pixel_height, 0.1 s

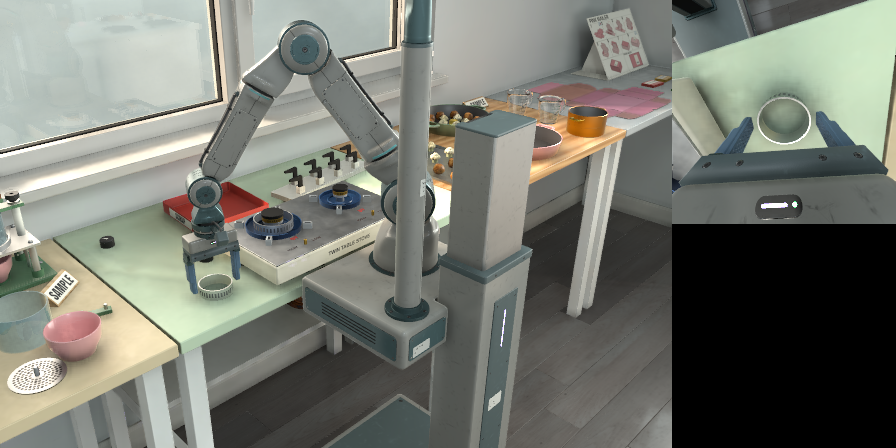R -279 766 1276, 1 100 0, -83 1 -55, 91. Base. Camera 795, -1 44 90, 100 1 0

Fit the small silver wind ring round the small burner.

R214280027500500500500 B500500500
